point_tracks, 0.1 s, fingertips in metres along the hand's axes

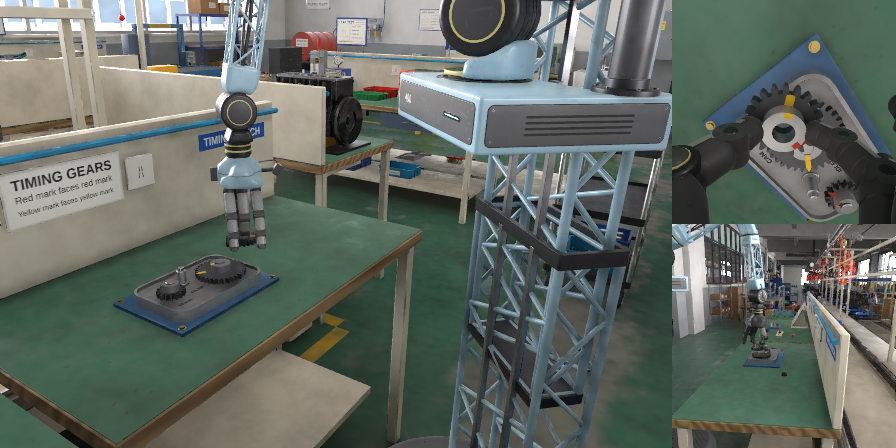R -225 8 1281, -2 94 35, 30 34 -89, 33, tips 0 -29 175, 30 96 176, 0 27 177, -30 96 176. Camera 1416, 2 -94 -35
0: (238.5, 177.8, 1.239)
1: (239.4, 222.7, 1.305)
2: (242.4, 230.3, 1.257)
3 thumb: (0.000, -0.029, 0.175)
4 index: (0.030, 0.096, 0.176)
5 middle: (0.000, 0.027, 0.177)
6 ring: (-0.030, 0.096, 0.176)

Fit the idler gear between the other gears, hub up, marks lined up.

0: (213.9, 181.8, 1.203)
1: (214.5, 228.9, 1.261)
2: (218.9, 234.4, 1.229)
3 thumb: (0.000, -0.010, 0.168)
5 middle: (0.000, -0.005, 0.164)
